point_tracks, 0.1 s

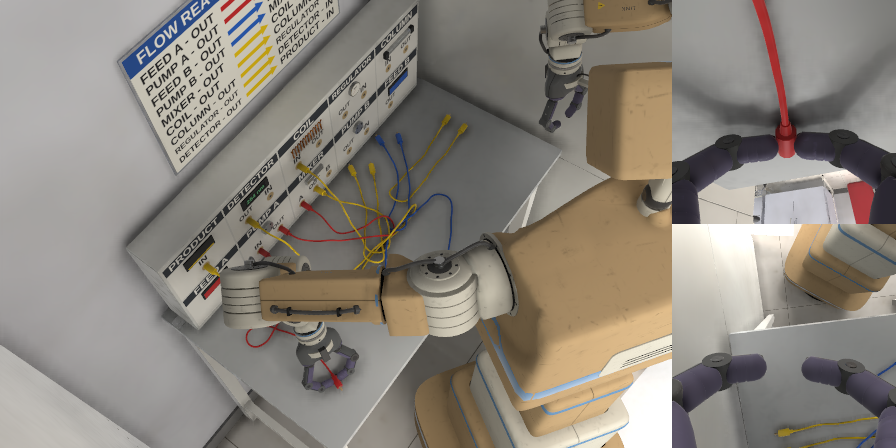R 463 -208 1415, 22 61 76, -73 62 -29, 22, tips 0 -20 130, 0 19 130. L 2 326 1418, 31 77 56, 85 -49 19, 9, tips 0 15 127, 0 -11 127. Base. Camera 1390, -9 -50 -86
0: (563.4, 75.5, 1.324)
1: (568.5, 115.0, 1.421)
2: (555.3, 127.1, 1.409)
3: (0.000, -0.020, 0.130)
4: (0.000, 0.019, 0.130)
10: (316.5, 343.3, 1.351)
11: (341.8, 378.8, 1.421)
12: (329.6, 386.4, 1.415)
13: (0.000, 0.015, 0.127)
14: (0.000, -0.011, 0.127)
base: (0.000, 0.000, 0.000)

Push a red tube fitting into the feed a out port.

0: (563.6, 75.5, 1.323)
1: (568.7, 115.0, 1.421)
2: (555.4, 127.2, 1.408)
4: (0.000, 0.020, 0.130)
10: (316.7, 344.3, 1.353)
11: (343.7, 378.4, 1.425)
12: (327.8, 388.3, 1.418)
13: (0.000, 0.018, 0.130)
14: (0.000, -0.017, 0.131)
